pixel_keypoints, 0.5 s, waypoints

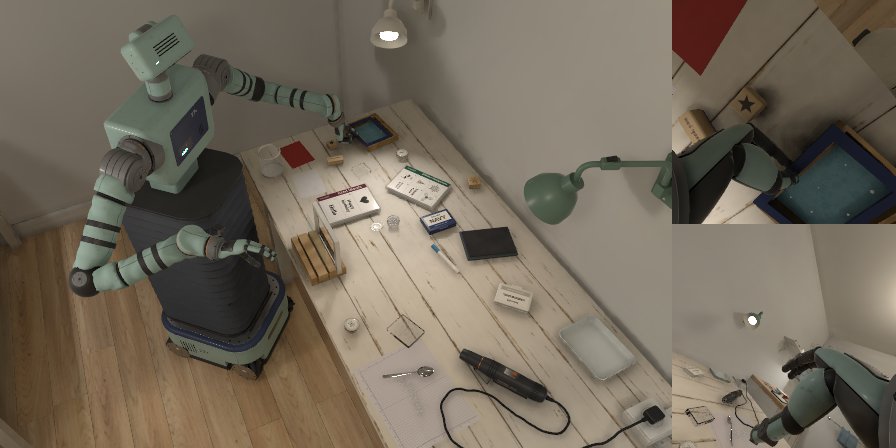R -187 95 1543, 79 51 34, 54 -32 -78, 73, tips 13 -3 104, 18 82 105, 3 82 106. L 73 -334 2242, 81 6 59, 35 -86 -38, 0, tips 11 -31 104, 14 -46 106, 5 -37 57. Base. Camera 1462, -6 -67 -74

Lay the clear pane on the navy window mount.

R389518499421559498435546502t499500501i500500500m500500500 L493360500520362499517373501t502505500i499492500m500500503 B501501500
